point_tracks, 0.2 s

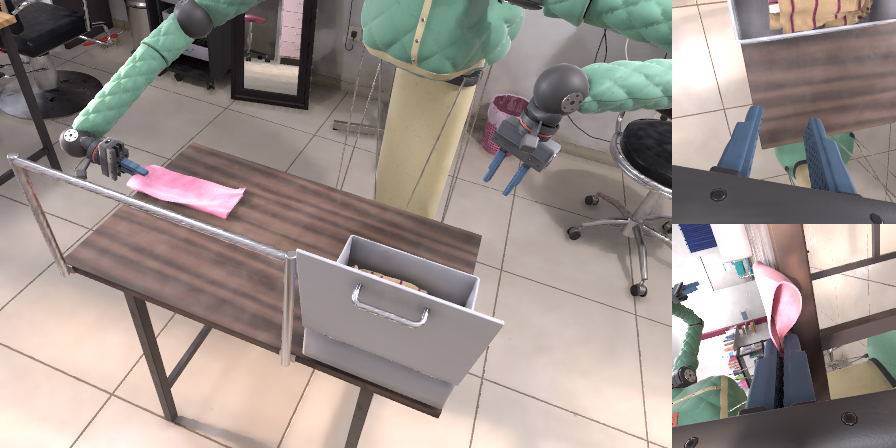R -532 -139 1343, 90 43 -6, -26 65 71, 3. L 326 -83 974, -30 71 64, -72 -61 34, 36. Camera 1653, 10 -72 -69
0: (104.1, 154.3, 1.351)
1: (141.8, 169.6, 1.335)
2: (142.0, 175.7, 1.351)
10: (531.3, 131.6, 0.897)
11: (486.4, 173.4, 0.983)
12: (509.7, 189.5, 0.964)

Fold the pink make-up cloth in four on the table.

0: (101.5, 147.3, 1.336)
1: (140.0, 166.3, 1.329)
2: (139.3, 172.4, 1.347)
10: (531.3, 131.7, 0.897)
11: (486.5, 173.5, 0.983)
12: (509.8, 189.6, 0.964)
